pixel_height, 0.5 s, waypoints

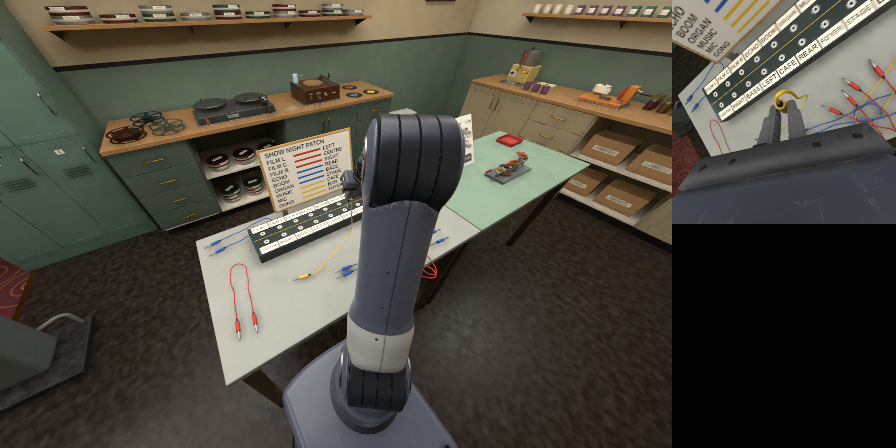R 50 476 613, -25 88 39, 95 16 26, 13. Base. Head -31 45. Camera 762, 0 71 71, 100 0 0

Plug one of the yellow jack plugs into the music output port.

R351191215505496497488 B500500500
